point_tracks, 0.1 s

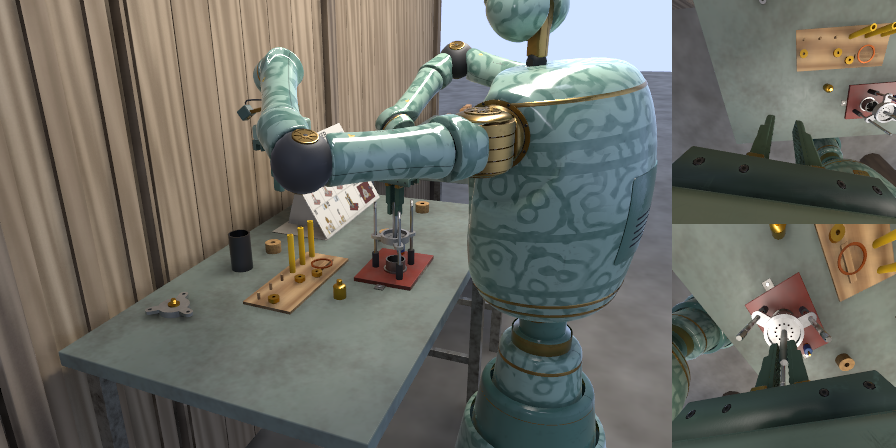R 146 -35 1424, 4 93 36, -75 -21 62, 11. L -98 -81 1126, 4 93 36, 68 -29 67, 26. Base. Camera 654, -4 -93 -36
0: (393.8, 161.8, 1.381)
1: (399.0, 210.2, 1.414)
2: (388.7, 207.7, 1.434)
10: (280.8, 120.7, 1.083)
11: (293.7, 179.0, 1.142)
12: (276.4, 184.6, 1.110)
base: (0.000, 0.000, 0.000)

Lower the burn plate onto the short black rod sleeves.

0: (394.2, 174.0, 1.392)
1: (397.3, 221.3, 1.428)
2: (390.7, 219.6, 1.441)
10: (280.8, 120.7, 1.083)
11: (293.7, 179.0, 1.141)
12: (276.3, 184.6, 1.110)
